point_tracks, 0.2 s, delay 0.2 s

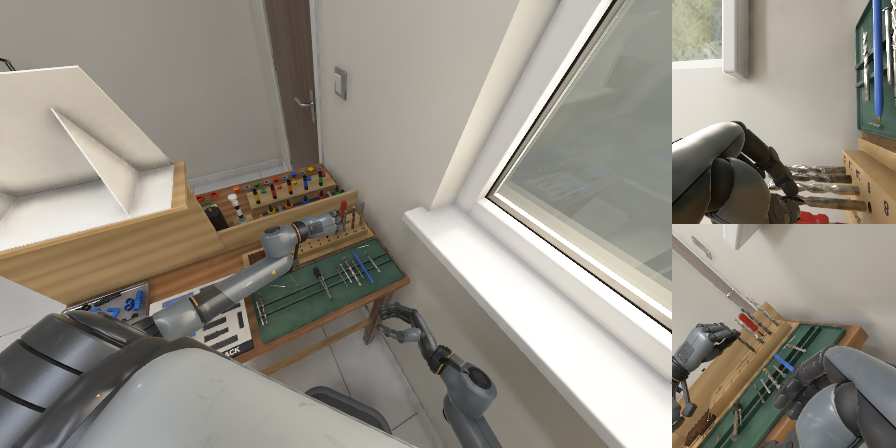R 126 251 592, -95 -8 30, 29 -60 75, 30, tips 17 23 123, 26 70 125, 6 70 124, -15 70 121. L -2 -12 754, 34 -30 89, -90 17 40, 0, tips 16 -38 123, 24 -57 124, 6 -45 63, -14 -43 56. Base. Head 20 48. Camera 666, 0 -67 -74
0: (431.7, 328.0, 0.556)
1: (381.4, 327.1, 0.573)
2: (383.8, 309.7, 0.611)
3: (0.017, 0.023, 0.123)
4: (0.026, 0.070, 0.125)
5: (0.006, 0.070, 0.124)
6: (-0.015, 0.070, 0.121)
10: (320.3, 231.2, 0.647)
11: (331.7, 219.9, 0.758)
12: (337.1, 218.9, 0.750)
13: (0.016, -0.038, 0.123)
14: (0.024, -0.057, 0.124)
15: (0.006, -0.045, 0.063)
16: (-0.014, -0.043, 0.056)
base: (0.000, 0.000, 0.000)
head: (0.352, 0.838)

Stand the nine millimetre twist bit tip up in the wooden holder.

0: (431.7, 328.0, 0.556)
1: (381.4, 327.2, 0.573)
2: (383.8, 309.6, 0.611)
3: (0.017, 0.023, 0.124)
5: (0.006, 0.070, 0.125)
10: (320.3, 232.1, 0.649)
11: (331.7, 220.7, 0.760)
12: (337.0, 219.7, 0.752)
13: (0.019, -0.049, 0.120)
14: (0.023, -0.045, 0.119)
16: (-0.013, -0.043, 0.056)
